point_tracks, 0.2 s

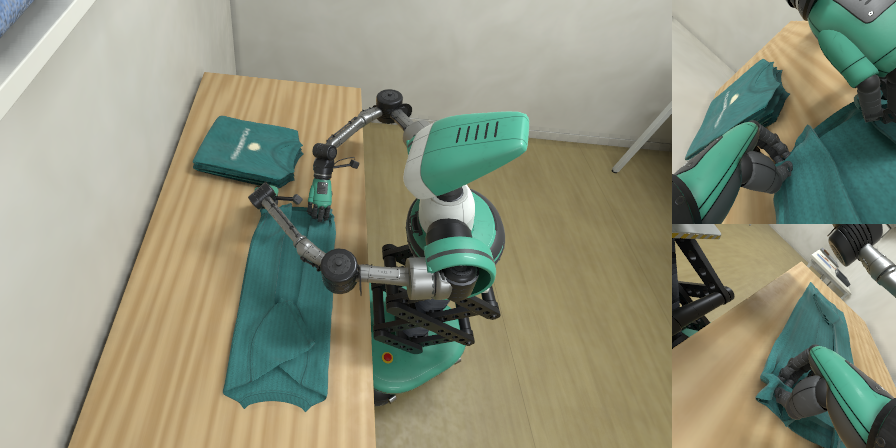R -43 -31 1439, -10 61 78, -2 79 -62, 2, tips 16 42 122, 22 59 126, 4 59 125, -13 54 122, -28 55 109. L -218 -47 1425, -11 60 79, -1 80 -60, 0, tips 17 -45 121, 21 -60 126, 4 -58 125, -13 -54 122, -27 -55 109. Base. Camera 1134, 11 -61 -79
0: (325.3, 190.4, 1.345)
1: (322.6, 211.4, 1.446)
2: (322.3, 216.3, 1.432)
3: (0.016, 0.042, 0.122)
4: (0.022, 0.059, 0.126)
5: (0.004, 0.059, 0.125)
6: (-0.013, 0.054, 0.122)
7: (-0.028, 0.055, 0.109)
10: (270.5, 185.8, 1.330)
11: (270.8, 211.6, 1.419)
12: (271.4, 207.1, 1.431)
13: (0.017, -0.045, 0.121)
14: (0.021, -0.060, 0.126)
15: (0.004, -0.058, 0.125)
16: (-0.013, -0.054, 0.122)
17: (-0.027, -0.055, 0.109)
base: (0.000, 0.000, 0.000)

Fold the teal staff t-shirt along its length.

0: (325.1, 190.5, 1.340)
1: (322.5, 211.7, 1.440)
2: (322.3, 216.2, 1.428)
3: (0.018, 0.062, 0.113)
4: (0.020, 0.042, 0.119)
5: (0.004, 0.051, 0.122)
6: (-0.013, 0.053, 0.122)
7: (-0.027, 0.054, 0.109)
10: (270.1, 185.8, 1.325)
11: (270.4, 211.9, 1.413)
12: (271.0, 207.4, 1.426)
13: (0.018, -0.062, 0.113)
14: (0.020, -0.043, 0.119)
15: (0.005, -0.050, 0.122)
16: (-0.013, -0.053, 0.122)
